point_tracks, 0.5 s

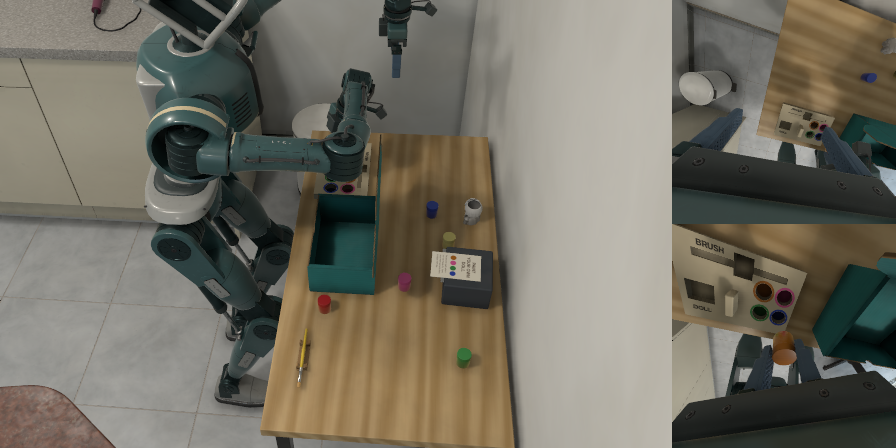R 3 -182 1795, -23 73 64, 42 67 -62, 30. L 154 -426 1807, 3 67 74, -3 74 -67, 110. Base. Camera 1346, -3 -68 -74
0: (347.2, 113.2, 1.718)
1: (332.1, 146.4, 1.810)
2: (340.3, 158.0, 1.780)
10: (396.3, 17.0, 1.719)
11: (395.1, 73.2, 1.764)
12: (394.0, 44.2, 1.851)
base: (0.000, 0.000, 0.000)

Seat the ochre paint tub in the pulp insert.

0: (357.4, 125.7, 1.799)
1: (345.2, 160.4, 1.882)
2: (348.5, 164.9, 1.869)
10: (396.4, 17.0, 1.719)
11: (395.1, 73.3, 1.764)
12: (394.0, 44.2, 1.851)
